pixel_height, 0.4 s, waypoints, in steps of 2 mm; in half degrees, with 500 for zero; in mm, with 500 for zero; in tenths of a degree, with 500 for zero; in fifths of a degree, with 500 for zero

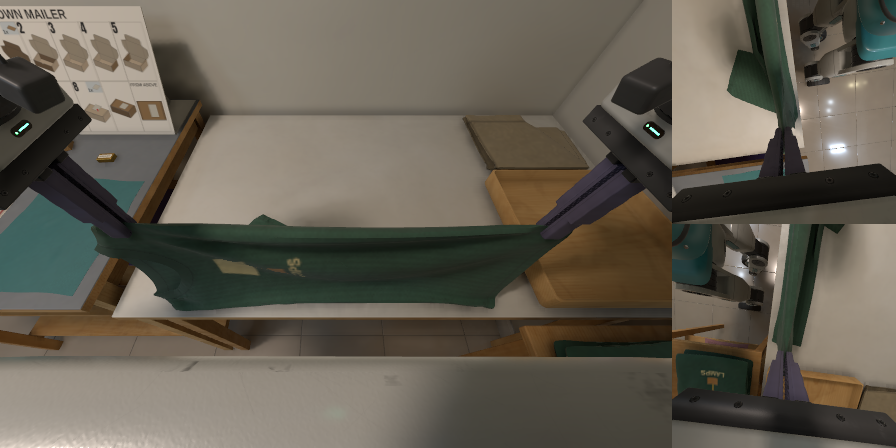R 300 283 185, 0 100 -1, 0 1 100, 4. L -298 282 187, 0 100 -1, 0 -1 -100, 4. Base. Head 0 56. Camera 1309, 0 83 56, 100 0 0

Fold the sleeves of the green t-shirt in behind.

R544219511500500500501 L127218511500500500496 B500500500 E500499
